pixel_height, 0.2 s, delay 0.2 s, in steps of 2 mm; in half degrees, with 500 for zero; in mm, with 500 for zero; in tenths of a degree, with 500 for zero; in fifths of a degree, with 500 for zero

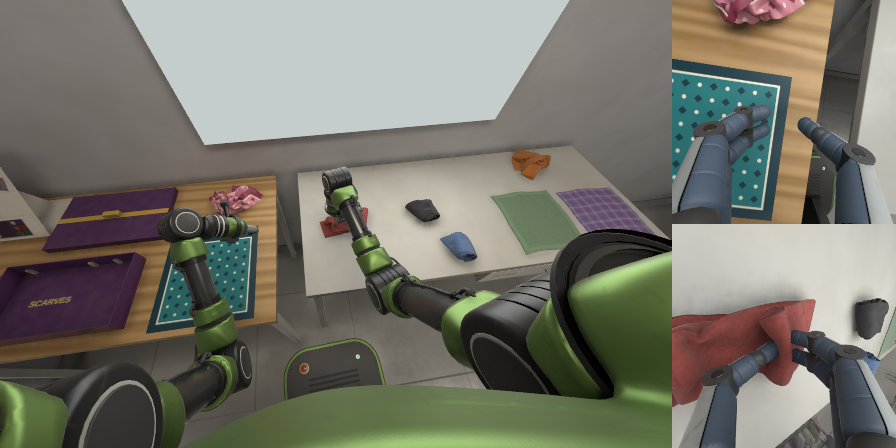R 72 745 513, 55 82 17, 78 -58 24, 10, tips 0 -14 143, 12 14 145, -12 13 145. L -306 657 385, -8 92 38, 98 0 20, 30, tips 0 24 145, 12 -23 146, -12 -23 147. Base. Head -11 57. Camera 1589, 0 84 54, 100 0 0

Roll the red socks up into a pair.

R353216422498500505517t500488502i500510502m500512502 L242233466500500500501t500500500i500500500m500500500 B500500500
